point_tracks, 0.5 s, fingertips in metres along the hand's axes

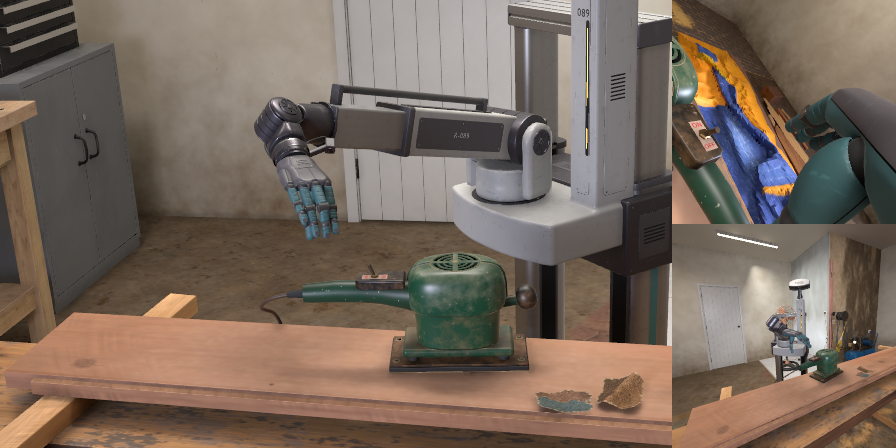R -25 11 1824, 13 99 0, 33 -5 -94, 93, tips 15 -10 122, 21 103 119, 4 105 123, -13 105 119, -28 102 98. Camera 1648, -7 -94 -34
0: (310.5, 158.6, 1.825)
1: (309.4, 231.2, 1.877)
2: (331.0, 228.4, 1.771)
3 thumb: (0.015, -0.010, 0.122)
4 index: (0.021, 0.103, 0.119)
5 middle: (0.004, 0.105, 0.123)
6 ring: (-0.013, 0.105, 0.119)
7 little: (-0.028, 0.102, 0.098)

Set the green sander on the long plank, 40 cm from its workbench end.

0: (311.1, 160.9, 1.829)
1: (310.6, 233.1, 1.882)
2: (333.7, 230.2, 1.777)
